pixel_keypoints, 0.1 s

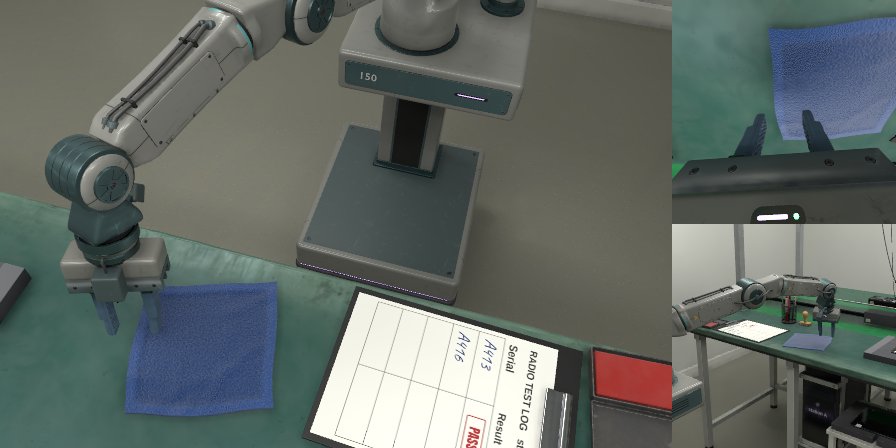R -259 127 774, 1 81 59, 100 -3 3, 44. Camera 1532, 1 -60 -80

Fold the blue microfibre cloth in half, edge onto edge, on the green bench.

R281560534275670525324667525
